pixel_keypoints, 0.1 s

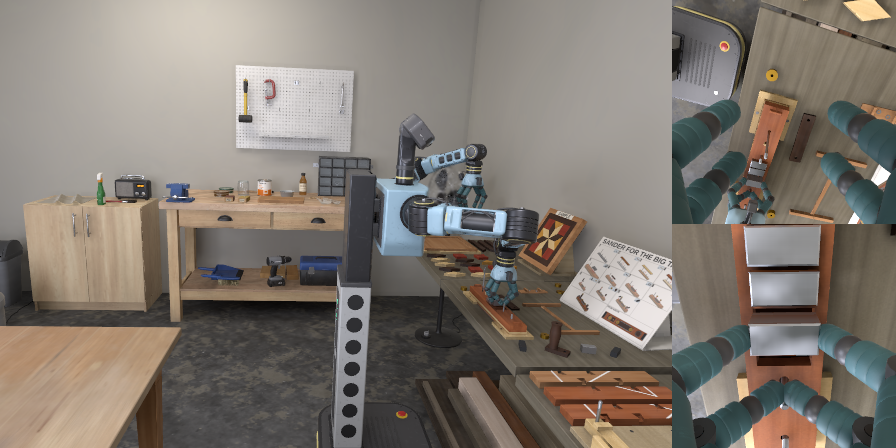R 585 274 1653, -4 98 21, 100 2 7, 34, tips 19 -25 131, 19 25 131, -19 6 125, -19 -6 125. L 556 -75 1927, -4 98 21, 94 -4 35, 51, tips 19 33 131, 19 -34 131, -19 -33 131, -19 33 131. Base. Camera 660, 4 -98 -21

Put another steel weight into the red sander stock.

R666567501657615501668615501t500517495i500473490m500495498r500505498 L635428500638471499626472501t500500500i500500500m500500500r500500500 B500500500
